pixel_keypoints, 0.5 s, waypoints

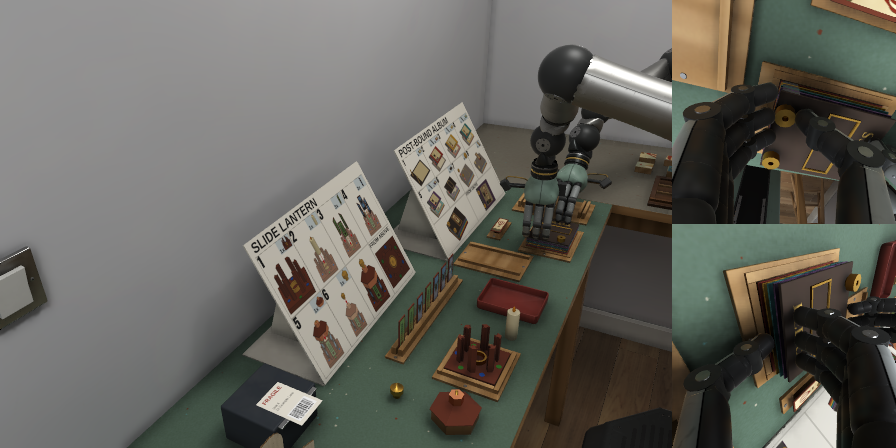R 581 -14 1542, -34 92 -18, -41 -32 -86, 17, tips 0 -18 145, 23 17 146, 0 17 146, -23 17 146. L 495 14 1467, 5 88 47, 35 -46 82, 17, tips 0 19 145, 23 -14 147, 0 -15 147, -23 -14 147. Base. Camera 785, -5 -88 -47

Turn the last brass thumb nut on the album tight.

R734428500722495502721486498t500500500i500500500m500499500r500501500 L704441500700505495697510505t500478490i500510496m500512495r500510496 B500500500
